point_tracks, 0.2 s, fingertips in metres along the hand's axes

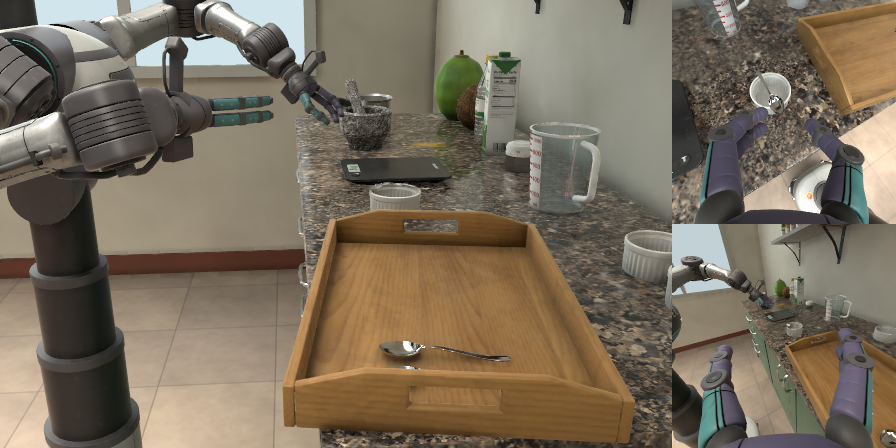R -117 -122 696, 38 -25 89, 93 11 -36, 83, tips 0 -50 96, 8 49 97, -8 49 97. L -7 -184 1151, 67 74 -10, -47 31 -83, 31, tips 0 23 97, 8 -18 97, -8 -18 97. Camera 387, -1 -94 -34
0: (149.6, 118.1, 0.589)
1: (179.9, 103.4, 0.714)
2: (266.0, 107.6, 0.677)
3 thumb: (0.000, -0.050, 0.096)
4 index: (0.008, 0.049, 0.097)
5 middle: (-0.008, 0.049, 0.097)
10: (284.5, 66.2, 1.163)
11: (323.6, 118.7, 1.130)
12: (337.5, 113.4, 1.172)
13 thumb: (0.000, 0.023, 0.097)
14 index: (0.008, -0.018, 0.097)
15 middle: (-0.008, -0.018, 0.097)

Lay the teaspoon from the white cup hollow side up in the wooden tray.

0: (149.7, 118.0, 0.589)
1: (180.0, 103.4, 0.714)
2: (266.1, 107.5, 0.677)
10: (310.5, 82.2, 1.156)
11: (353.3, 135.8, 1.134)
12: (362.0, 130.6, 1.172)
13 thumb: (0.000, 0.017, 0.097)
14 index: (0.008, -0.016, 0.097)
15 middle: (-0.008, -0.016, 0.097)
